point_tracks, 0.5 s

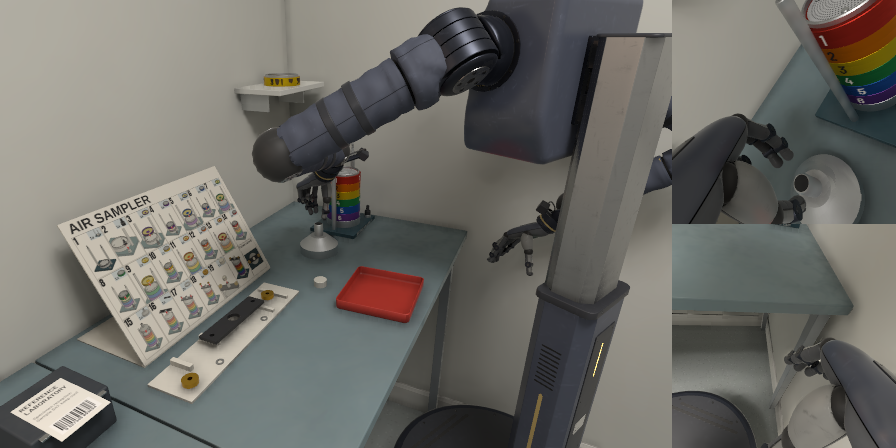R 480 112 1210, -25 96 11, -59 -24 77, 96, tips 15 -12 123, 21 106 124, 4 106 125, -13 107 122, -28 104 102. L -48 -33 1218, 1 92 39, 57 32 -76, 38, tips 15 -20 124, 23 -74 125, 6 -73 125, -10 -40 66, -22 -39 60. Camera 572, -1 -92 -40
0: (521.8, 221.6, 1.196)
1: (528.5, 270.3, 1.165)
2: (490.9, 257.2, 1.254)
3: (0.015, -0.012, 0.123)
4: (0.021, 0.106, 0.124)
5: (0.004, 0.106, 0.125)
6: (-0.013, 0.107, 0.122)
7: (-0.028, 0.104, 0.102)
10: (316.6, 169.5, 1.171)
11: (323.4, 214.5, 1.196)
12: (312.0, 208.2, 1.240)
13: (0.015, -0.020, 0.124)
14: (0.023, -0.074, 0.125)
15: (0.006, -0.073, 0.125)
16: (-0.010, -0.040, 0.066)
17: (-0.022, -0.039, 0.060)

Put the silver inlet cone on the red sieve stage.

10: (316.7, 181.1, 1.184)
11: (323.4, 225.4, 1.209)
12: (312.1, 218.7, 1.253)
15: (0.006, -0.073, 0.126)
16: (-0.010, -0.040, 0.065)
17: (-0.021, -0.039, 0.059)
